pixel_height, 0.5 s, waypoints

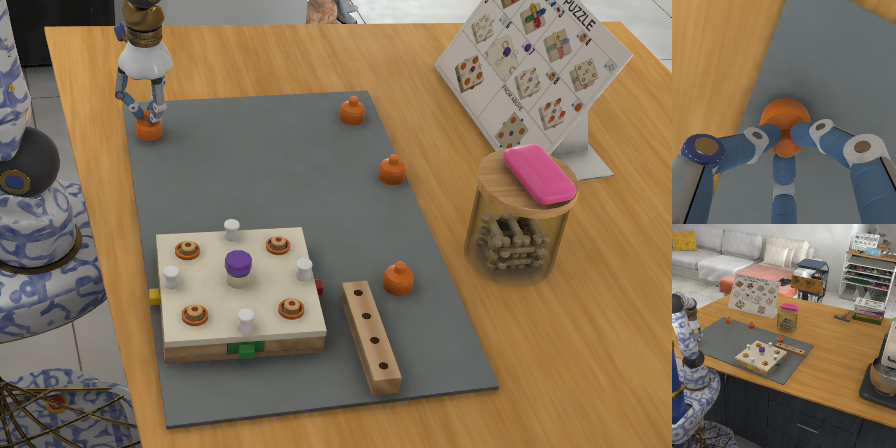R -242 1092 1581, 0 100 1, 99 0 11, 12, tips 0 -12 146, 12 7 147, -14 8 146. Base. Camera 1152, 6 64 77, 100 -9 0

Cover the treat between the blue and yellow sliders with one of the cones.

R151097128500500500488t500505498i492495496m507496497
